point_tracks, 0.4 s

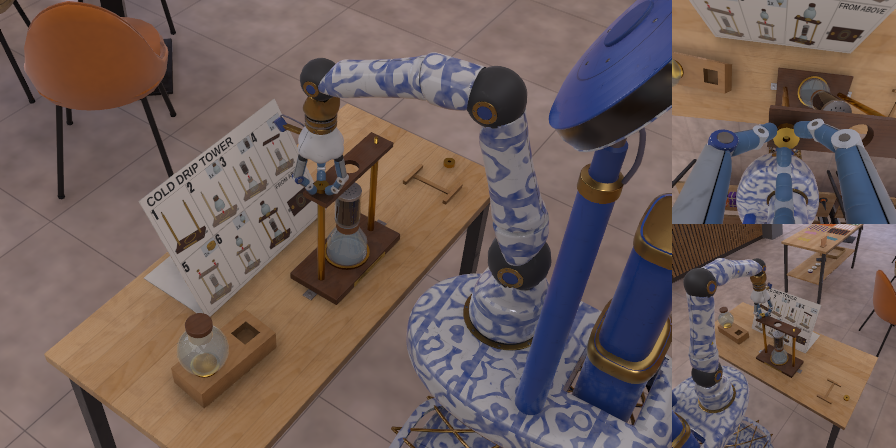R -30 -77 1660, -1 70 71, 87 -34 36, 22, tips 0 -17 146, 19 11 146, -16 9 146. Base. Camera 1435, 1 -70 -71
0: (320.0, 136.5, 1.574)
1: (310.5, 187.5, 1.652)
2: (329.2, 180.6, 1.667)
3: (0.000, -0.017, 0.146)
4: (0.019, 0.011, 0.146)
5: (-0.016, 0.009, 0.146)
base: (0.000, 0.000, 0.000)

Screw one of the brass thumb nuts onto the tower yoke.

0: (319.2, 136.1, 1.576)
1: (312.1, 182.1, 1.664)
2: (325.5, 185.1, 1.658)
3: (0.000, -0.004, 0.139)
4: (-0.002, -0.001, 0.135)
5: (0.003, 0.000, 0.136)
